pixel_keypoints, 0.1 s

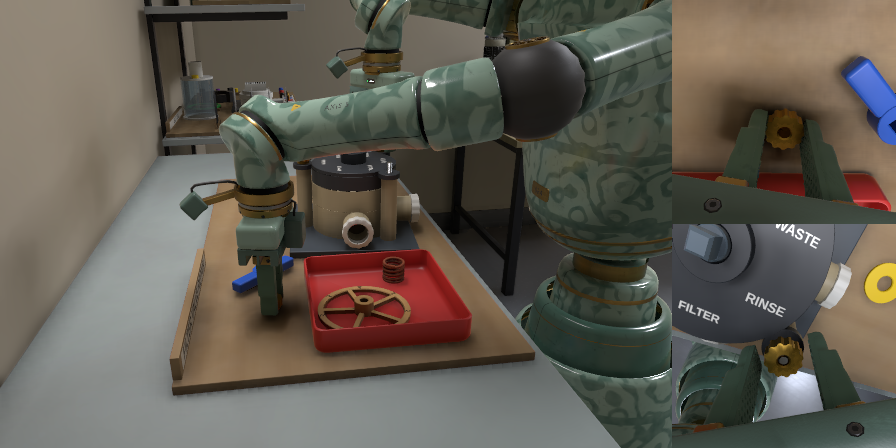R 77 -142 944, 1 92 38, -64 -29 72, 38. L -81 94 692, 2 92 38, 9 -38 92, 27. Base. Camera 372, -2 -93 -37

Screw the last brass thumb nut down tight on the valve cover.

R543271500559379510527375490 L429478500437602482434614518
